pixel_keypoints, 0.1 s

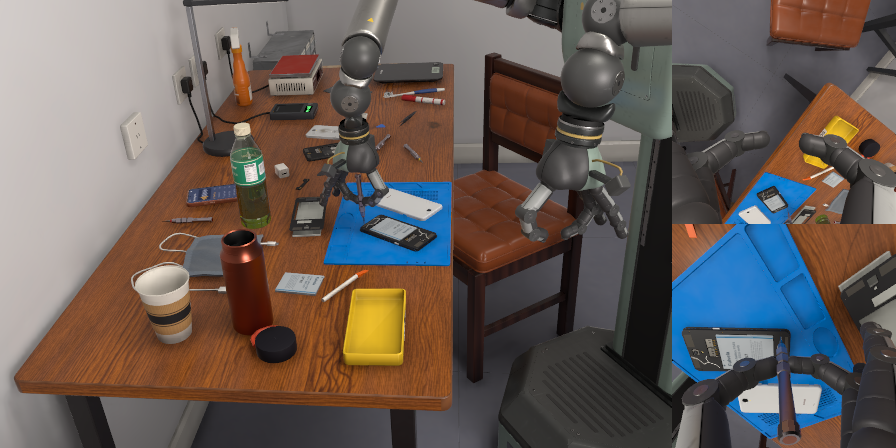R 52 -41 1483, 10 85 52, -81 -23 54, 5, tips 0 -13 129, 23 81 144, 0 10 131, -23 81 144. L 310 21 1030, -9 90 42, -92 9 -37, 26, tips 0 23 129, 23 -102 129, 0 -21 131, -23 -102 129. Base. Camera 770, -8 -87 -49

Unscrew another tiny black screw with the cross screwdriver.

R519389502527471500523465501t500521484i500501500m500467468r500501500 L734403500701523499729518501t500501500i500500500m500500500 B500500500
